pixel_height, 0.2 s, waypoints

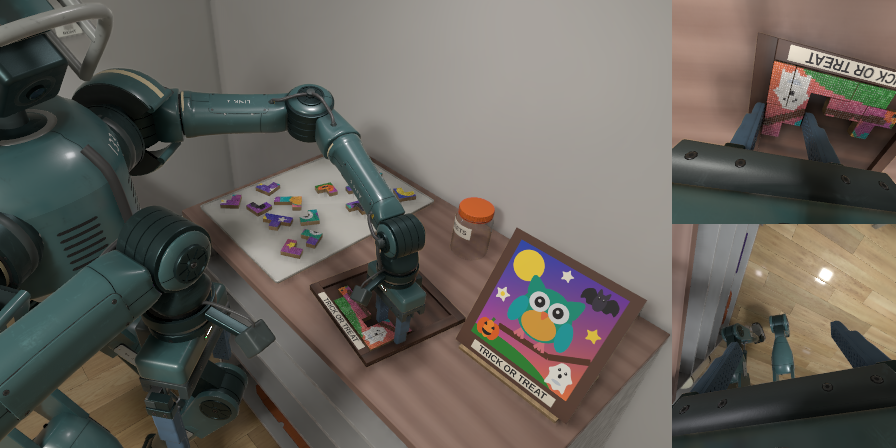R -145 506 349, 0 100 0, -20 0 -98, 110. L 105 733 648, 0 100 0, -48 0 88, 48. Base. Camera 756, 0 61 79, 100 -1 0

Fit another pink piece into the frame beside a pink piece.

L391318039500500500507 B500500500
